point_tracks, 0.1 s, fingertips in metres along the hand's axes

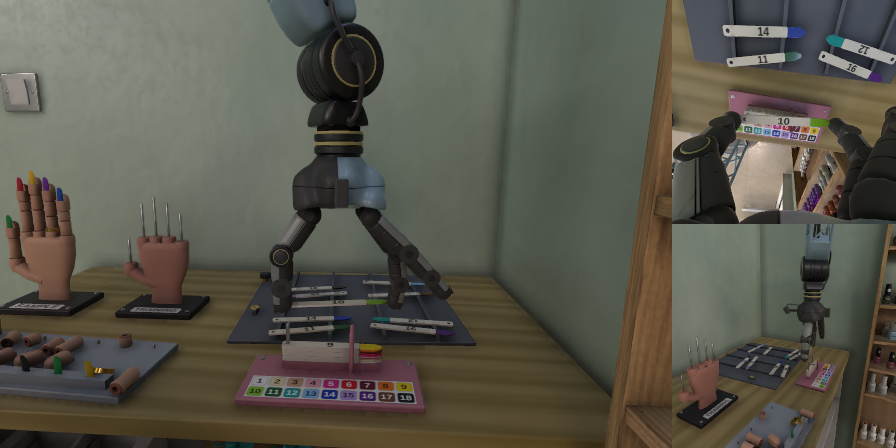R 3 90 522, 0 98 18, 100 -1 5, 122, tips 0 -72 179, 30 126 156, 0 73 179, -30 126 155. Base. Camera 284, 0 -98 -18
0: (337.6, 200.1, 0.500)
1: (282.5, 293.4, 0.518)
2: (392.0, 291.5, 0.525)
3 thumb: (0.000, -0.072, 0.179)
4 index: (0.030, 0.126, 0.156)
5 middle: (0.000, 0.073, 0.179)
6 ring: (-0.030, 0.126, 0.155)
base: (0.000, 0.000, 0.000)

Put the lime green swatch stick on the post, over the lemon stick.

0: (332.1, 206.7, 0.483)
1: (281.3, 300.8, 0.507)
2: (383.0, 303.7, 0.499)
3 thumb: (0.000, -0.067, 0.180)
4 index: (0.030, 0.125, 0.156)
5 middle: (0.000, 0.067, 0.180)
6 ring: (-0.030, 0.125, 0.156)
